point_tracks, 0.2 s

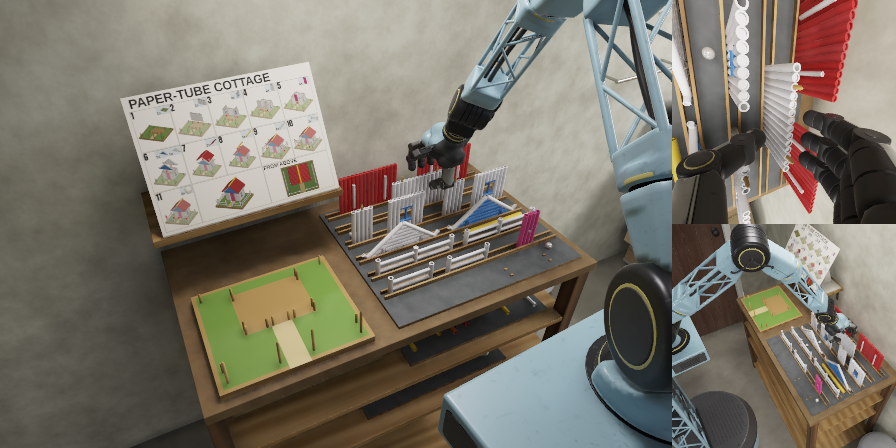R 249 -140 1340, -18 42 89, -40 -86 33, 44, tips 0 -36 175, 30 32 178, 0 32 178, -30 32 178. Base. Camera 870, -3 -79 -62
0: (443.9, 146.3, 1.233)
1: (432.9, 181.0, 1.329)
2: (421.9, 161.3, 1.350)
3: (0.000, -0.036, 0.175)
4: (0.030, 0.032, 0.178)
5: (0.000, 0.032, 0.178)
6: (-0.030, 0.032, 0.178)
base: (0.000, 0.000, 0.000)

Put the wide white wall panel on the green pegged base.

0: (442.0, 147.3, 1.237)
1: (430.9, 181.6, 1.334)
2: (420.5, 161.5, 1.355)
3: (0.000, -0.037, 0.176)
4: (0.030, 0.034, 0.178)
5: (0.000, 0.034, 0.178)
6: (-0.030, 0.034, 0.178)
